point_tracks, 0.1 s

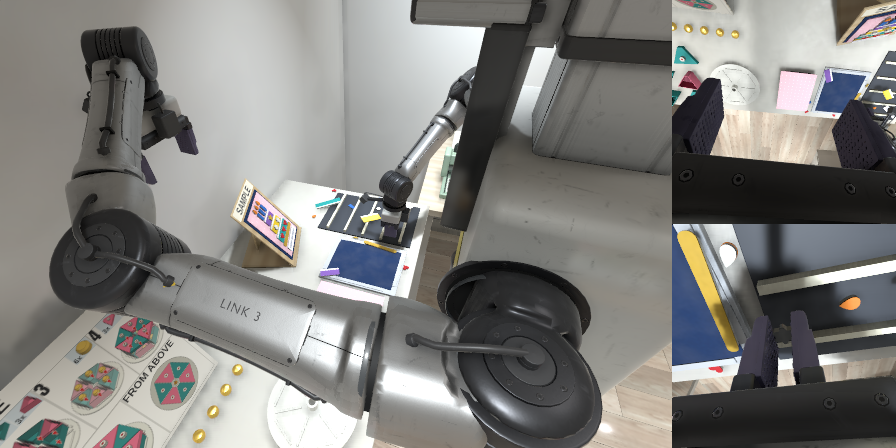R 178 21 1052, 4 75 66, 35 -63 69, 15. L -304 -114 590, 4 74 67, 40 -62 67, 94. Base. Camera 763, -4 -74 -67
0: (393.4, 199.8, 0.972)
1: (389.0, 233.0, 1.040)
2: (391.6, 226.0, 1.064)
10: (137.1, 92.5, 0.510)
11: (188.6, 144.9, 0.629)
12: (141.4, 176.3, 0.552)
base: (0.000, 0.000, 0.000)

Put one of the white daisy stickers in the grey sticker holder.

0: (393.4, 200.1, 0.976)
1: (389.7, 231.5, 1.049)
2: (391.1, 227.5, 1.063)
10: (136.9, 92.4, 0.510)
11: (188.4, 144.9, 0.629)
12: (141.2, 176.3, 0.552)
